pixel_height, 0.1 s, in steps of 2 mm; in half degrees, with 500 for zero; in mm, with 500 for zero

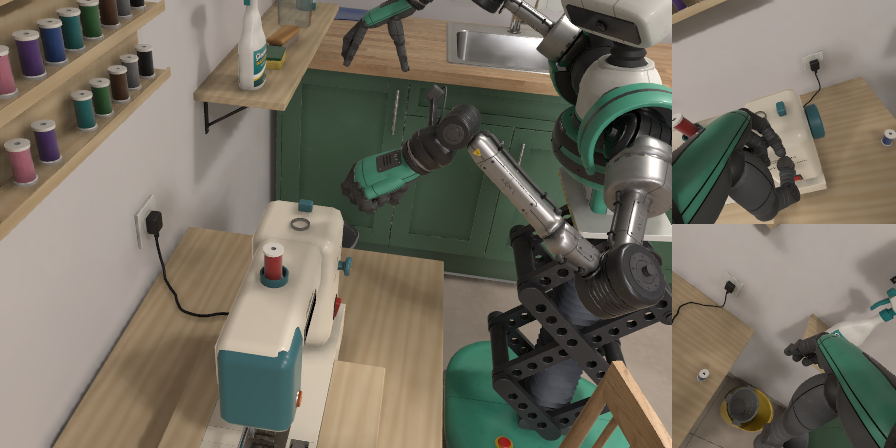R 108 437 1252, 0 100 0, -99 0 15, 96, tips 15 -12 123, 21 106 124, 4 106 125, -13 107 122, -28 104 102. L 92 556 899, -1 95 30, 100 0 4, 7, tips 18 -31 107, 18 -60 109, 6 -44 64, -10 -43 57, -22 -41 52. Camera 1644, 3 55 83, 100 -6 0

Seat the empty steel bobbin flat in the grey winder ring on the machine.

R375062604 L341206550500481501493t499497498i501506497m500500500r500500500l500500500
